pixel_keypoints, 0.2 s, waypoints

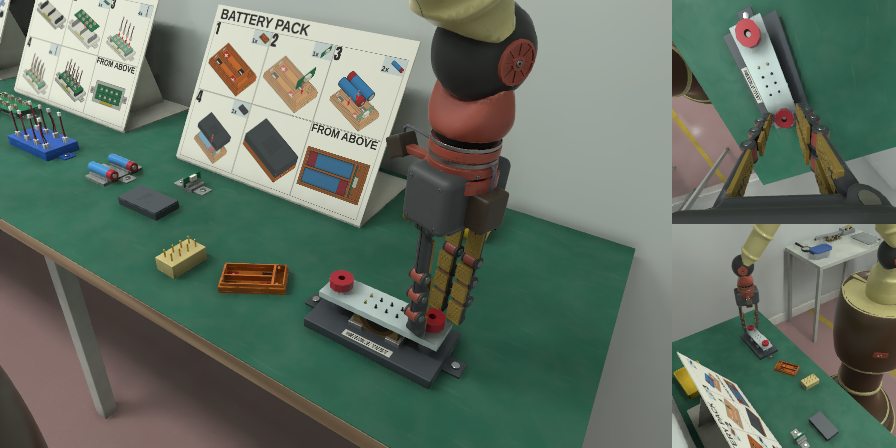R 107 93 561, -4 84 54, 79 -30 53, 37. Base. Camera 452, 4 -84 -55

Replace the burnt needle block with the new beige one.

R614486499572627520621620481
